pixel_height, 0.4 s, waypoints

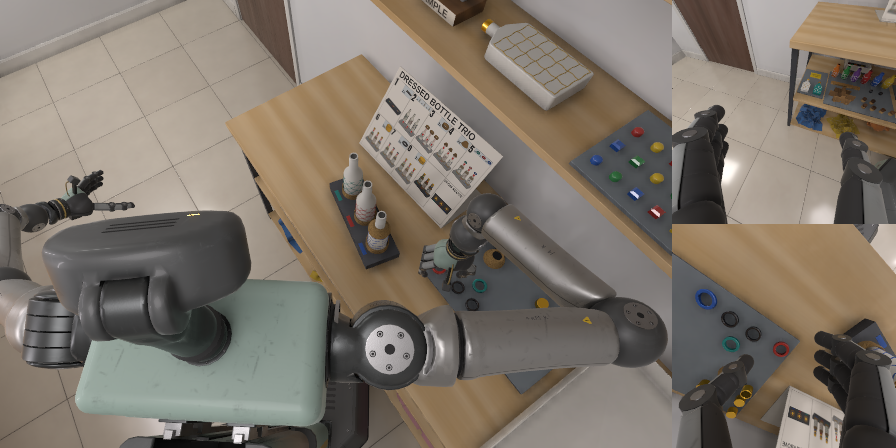R 254 988 338, -1 100 1, -96 -2 28, 70, tips 0 -45 145, 23 43 147, 0 43 147, -23 42 146. L -727 1062 628, 49 56 67, 78 6 -62, 126, tips 0 76 145, 23 -74 146, 0 -73 147, -23 -74 147. Base. Camera 1155, -2 90 43, 100 3 0

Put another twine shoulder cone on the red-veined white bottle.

R495292146500501498501t500500500i500500500m500500500r500500500 L112191093t500500500i500500500m500500500r500500500 B500500500
